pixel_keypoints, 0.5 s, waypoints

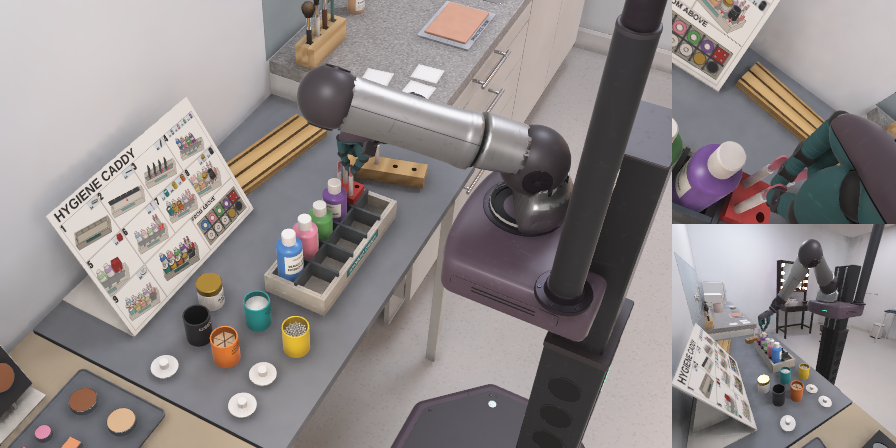R 33 -121 1814, -6 66 75, -81 -48 35, 0, tips 15 41 124, 17 54 125, 6 45 63, -10 43 56, -22 41 51. Base. Camera 1357, 0 -71 -71

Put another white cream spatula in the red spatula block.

R520334491520401491511393492t500492500i499507500m500500505r500499503l500499504 B500500500
